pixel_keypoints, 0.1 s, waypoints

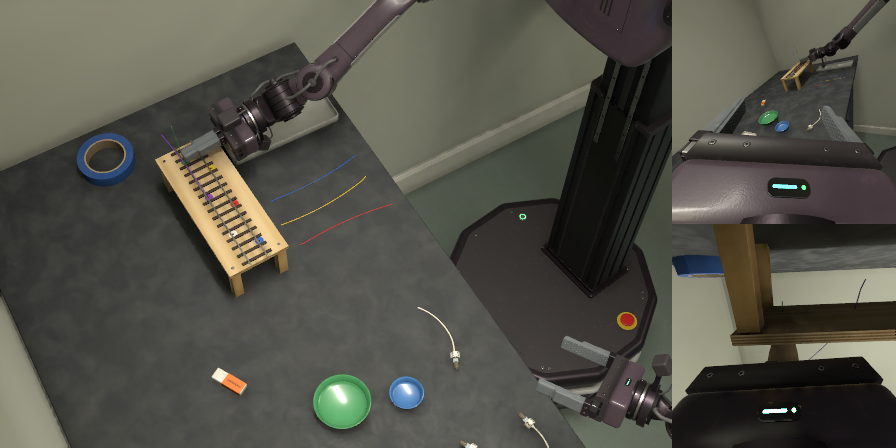R -277 -132 2023, -85 50 -17, 52 74 -42, 0. L 343 218 1666, -87 -36 33, 48 -45 75, 110. Base. Camera 2604, -3 -53 -85

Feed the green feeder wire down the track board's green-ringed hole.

R408348500350388500355399500 L793757500732675500705743500 B500500500
